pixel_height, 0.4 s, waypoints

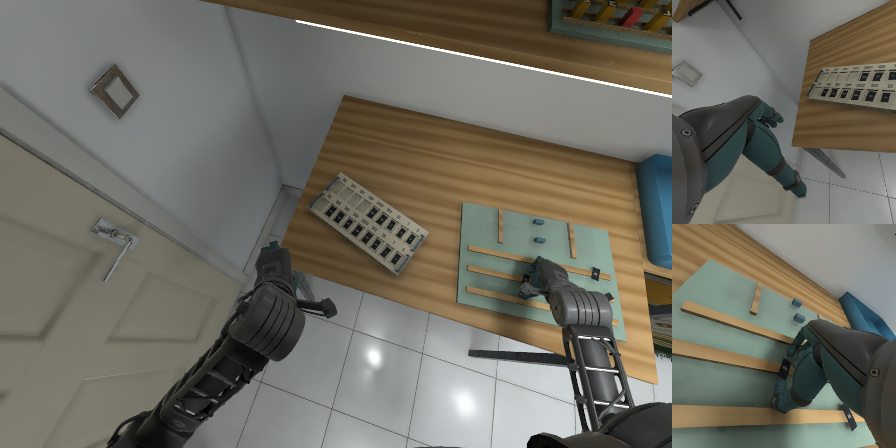R 512 743 157, 0 100 0, 55 0 84, 27, tips 16 18 107, 16 76 108, 7 43 74, -10 40 66. L -101 577 129, 0 100 0, 27 0 -96, 96, tips 15 12 123, 21 -106 124, 4 -106 125, -13 -107 122. Base. Head -15 66. Camera 756, 0 92 40, 100 0 0

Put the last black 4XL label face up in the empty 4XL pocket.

R524280012500500500494t501505500i501495500m500500500r500500500 L287276179 B500500500
